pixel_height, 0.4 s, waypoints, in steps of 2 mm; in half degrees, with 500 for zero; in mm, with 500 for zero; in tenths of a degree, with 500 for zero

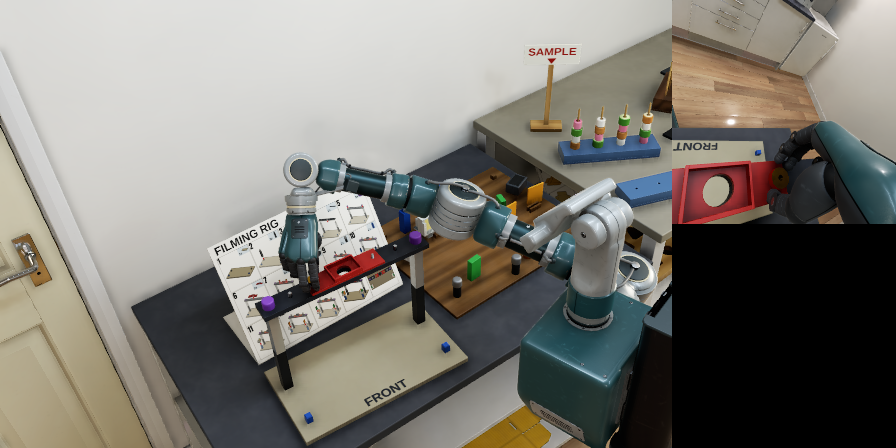R -158 1032 1077, 1 100 1, -12 1 -99, 30, tips 15 24 124, 24 69 125, 6 70 125, -10 40 66, -22 39 59. Base. Camera 2085, -7 64 77, 99 11 0

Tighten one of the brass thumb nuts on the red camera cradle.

R312277525500521500488t500506501i500493500m500493500r500500500l500500500 B500500500
